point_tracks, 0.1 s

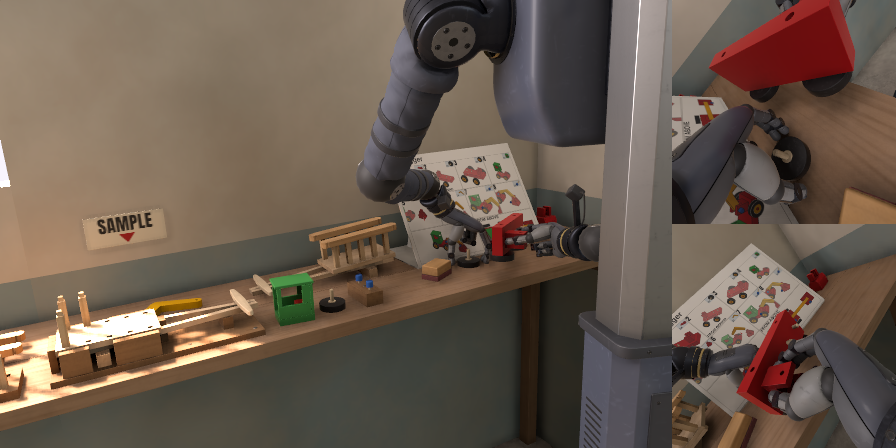R 405 33 1214, -78 17 61, 58 -20 79, 24, tips 14 26 124, 24 65 125, 7 65 126, -10 43 56, -22 42 51. L 334 88 1343, 6 97 24, -99 8 -7, 68, tips 15 -4 125, 24 -88 126, 7 -87 125, -10 -43 58, -22 -41 52. Base. Camera 443, -7 -97 -24
0: (568.4, 229.0, 1.141)
1: (510.4, 239.8, 1.197)
2: (516.3, 235.5, 1.231)
3: (0.014, 0.026, 0.124)
4: (0.024, 0.065, 0.125)
5: (0.007, 0.065, 0.126)
6: (-0.010, 0.043, 0.056)
7: (-0.022, 0.042, 0.051)
10: (467.8, 211.5, 1.315)
11: (450.8, 259.5, 1.340)
12: (485.2, 256.5, 1.346)
13: (0.015, -0.004, 0.125)
14: (0.024, -0.088, 0.126)
15: (0.007, -0.087, 0.125)
16: (-0.010, -0.043, 0.058)
17: (-0.022, -0.041, 0.052)
base: (0.000, 0.000, 0.000)

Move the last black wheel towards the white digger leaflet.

0: (568.4, 228.9, 1.141)
1: (511.4, 238.8, 1.203)
2: (515.3, 236.0, 1.225)
3: (0.017, 0.061, 0.110)
4: (0.021, 0.047, 0.119)
5: (0.005, 0.049, 0.118)
7: (-0.021, 0.042, 0.051)
10: (468.0, 211.7, 1.315)
11: (448.8, 259.9, 1.340)
12: (487.4, 256.5, 1.347)
13: (0.015, -0.002, 0.125)
14: (0.023, -0.095, 0.125)
15: (0.007, -0.098, 0.125)
16: (-0.010, -0.041, 0.063)
17: (-0.021, -0.040, 0.057)
base: (0.000, 0.000, -0.001)
